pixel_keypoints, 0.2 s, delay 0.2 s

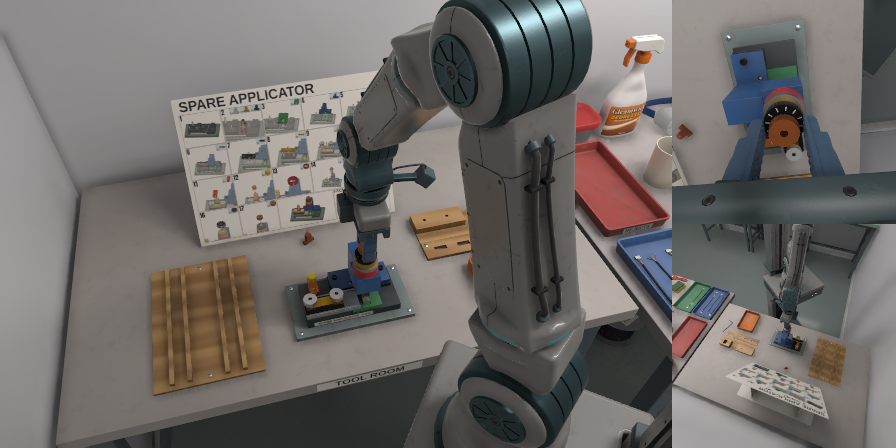R 50 36 935, 2 69 72, 19 71 -68, 32. Base. Camera 1677, -2 -69 -72

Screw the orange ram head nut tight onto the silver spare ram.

R530452500513522491544539509 B500500500
